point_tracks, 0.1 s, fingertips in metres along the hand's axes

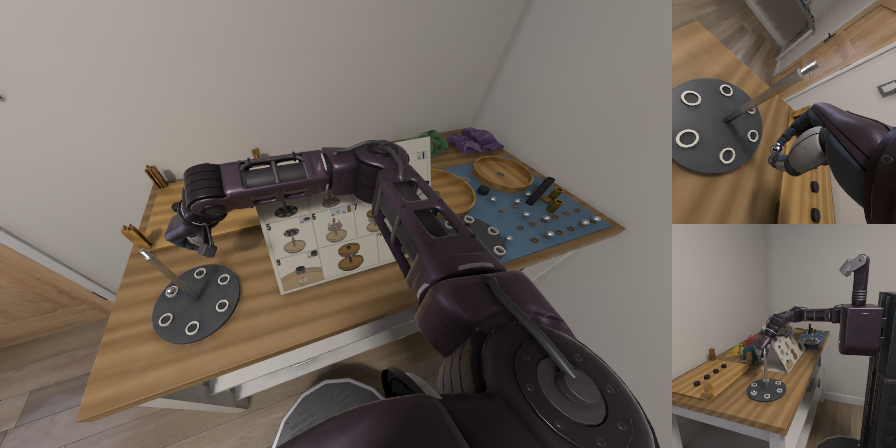R -285 49 476, -2 49 87, -100 1 -3, 8, tips 14 24 104, 13 51 106, 6 38 53, -9 35 47, -18 35 42. Base. Head -26 49. Camera 524, 0 -66 -75
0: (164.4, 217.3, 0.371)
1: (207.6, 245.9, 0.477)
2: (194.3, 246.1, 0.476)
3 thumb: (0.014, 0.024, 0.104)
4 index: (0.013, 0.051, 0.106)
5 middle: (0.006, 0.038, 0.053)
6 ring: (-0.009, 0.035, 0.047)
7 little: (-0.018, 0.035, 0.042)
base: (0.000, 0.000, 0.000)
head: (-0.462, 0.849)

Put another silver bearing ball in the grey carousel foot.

0: (161.0, 233.6, 0.399)
1: (201.3, 255.1, 0.507)
2: (192.3, 255.3, 0.506)
3 thumb: (0.015, 0.035, 0.101)
4 index: (0.015, 0.040, 0.102)
6 ring: (-0.009, 0.036, 0.047)
